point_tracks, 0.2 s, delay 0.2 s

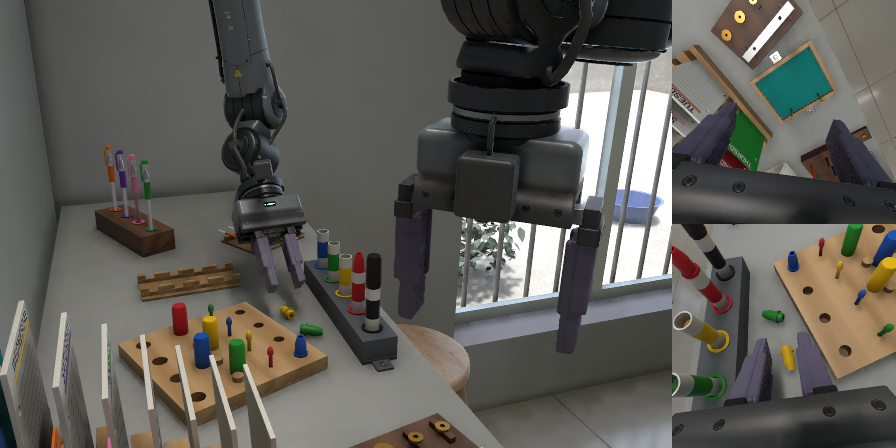R -72 78 914, 28 88 -39, -92 13 -37, 29. L 101 58 436, -1 94 34, 90 15 -40, 94. Base. Camera 442, 1 -94 -34
0: (263.5, 204.2, 0.961)
1: (300.1, 275.8, 0.923)
2: (267.2, 281.3, 0.905)
10: (502.5, 132.2, 0.395)
11: (575.3, 328.0, 0.413)
12: (405.0, 292.9, 0.459)
base: (0.000, 0.000, 0.000)

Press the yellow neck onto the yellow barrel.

0: (256.7, 212.8, 0.965)
1: (299.5, 280.6, 0.929)
2: (268.0, 287.7, 0.907)
10: (502.9, 132.3, 0.395)
11: (575.6, 328.0, 0.413)
12: (405.4, 292.9, 0.459)
